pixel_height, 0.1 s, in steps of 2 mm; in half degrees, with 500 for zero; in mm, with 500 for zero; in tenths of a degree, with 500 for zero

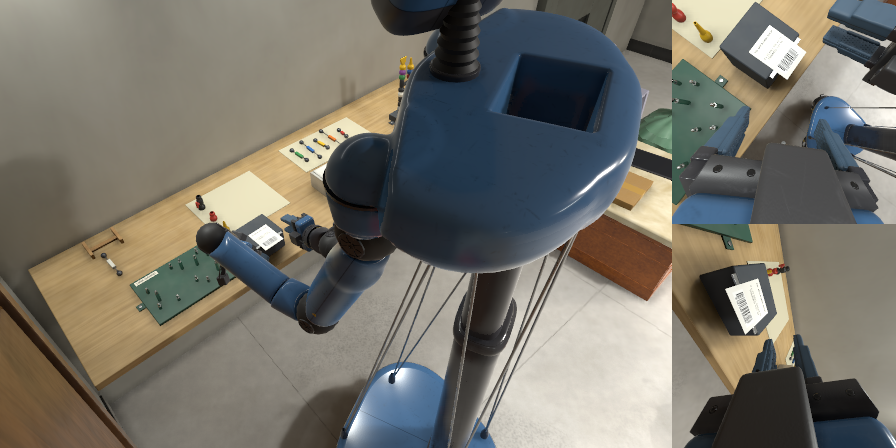R -188 1024 1049, -62 31 72, -21 -95 23, 27. L -292 1027 926, 19 85 49, 93 0 -36, 94. Base. Camera 2049, -3 70 71, 100 4 0

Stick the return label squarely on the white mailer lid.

R288222513500500500500 L248255511500500500500 B496525519
